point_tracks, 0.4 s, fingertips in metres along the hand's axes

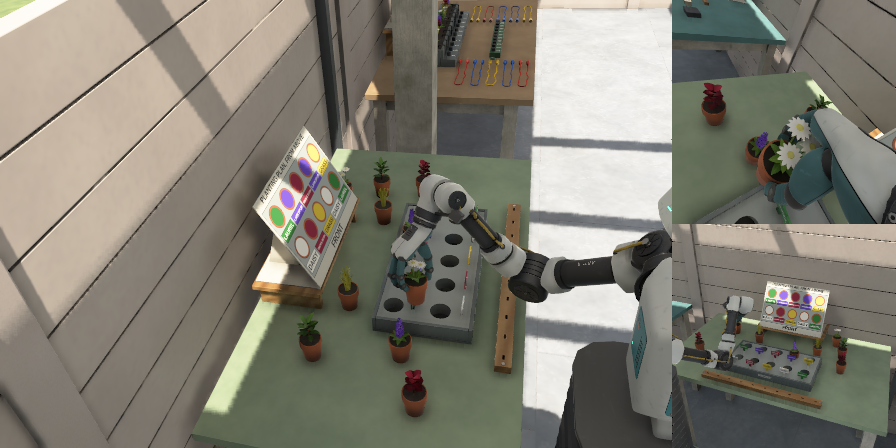R 192 137 1439, 20 90 39, -90 33 -29, 52, tips 14 13 124, 23 79 125, 7 80 125, -10 43 56, -22 42 51. Base. Camera 1161, -9 -79 -61
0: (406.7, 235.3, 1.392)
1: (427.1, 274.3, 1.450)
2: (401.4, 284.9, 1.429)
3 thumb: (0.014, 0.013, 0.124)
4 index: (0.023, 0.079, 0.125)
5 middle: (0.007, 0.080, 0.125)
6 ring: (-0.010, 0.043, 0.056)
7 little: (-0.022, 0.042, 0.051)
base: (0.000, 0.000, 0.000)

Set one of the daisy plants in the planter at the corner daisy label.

0: (430.2, 241.0, 1.458)
1: (446.7, 278.6, 1.514)
2: (428.4, 287.4, 1.495)
3 thumb: (0.014, 0.023, 0.123)
4 index: (0.023, 0.075, 0.125)
5 middle: (0.007, 0.074, 0.124)
7 little: (-0.021, 0.041, 0.051)
